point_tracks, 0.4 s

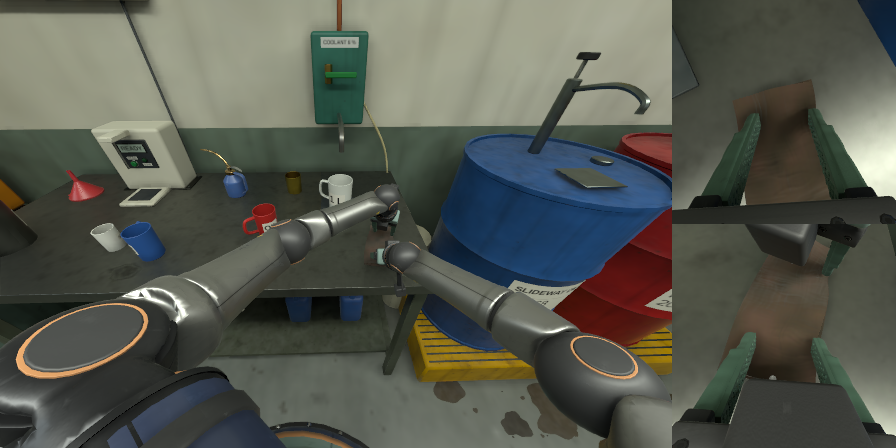R 148 98 699, 1 12 99, 100 0 -1, 56. L 168 24 789, 16 40 90, 94 21 -27, 48. Camera 1396, 0 -77 -63
0: (392.0, 255.4, 0.580)
1: (370.2, 254.2, 0.699)
2: (394.7, 254.3, 0.699)
10: (383.8, 214.8, 0.681)
11: (392.5, 231.9, 0.780)
12: (373.2, 227.5, 0.799)

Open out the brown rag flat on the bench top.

0: (389.5, 256.3, 0.583)
1: (369.4, 255.0, 0.702)
2: (391.1, 255.2, 0.702)
10: (380.9, 215.4, 0.688)
11: (388.1, 232.2, 0.788)
12: (372.6, 228.7, 0.803)
